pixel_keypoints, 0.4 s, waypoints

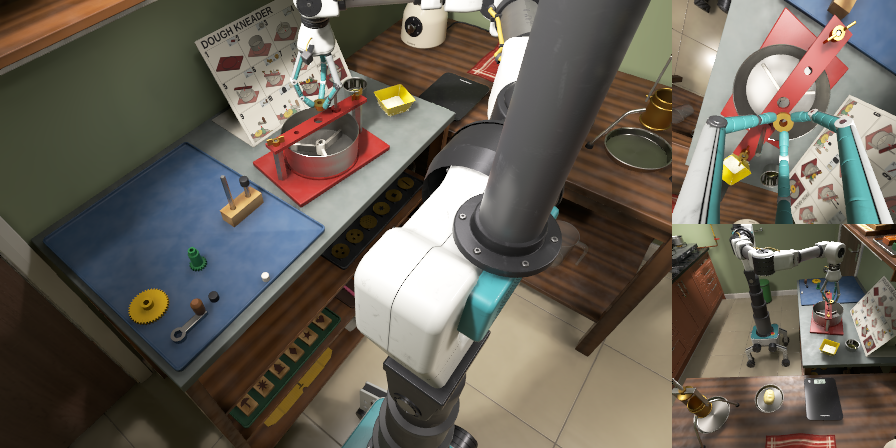R -41 -300 1110, 1 61 79, -74 -53 41, 24, tips 0 -19 198, 15 8 199, -16 9 198. Base. Camera 1677, -5 -63 -78

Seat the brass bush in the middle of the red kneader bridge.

R477264500485333501476326496t500526491i470479484m529479486 B500500500
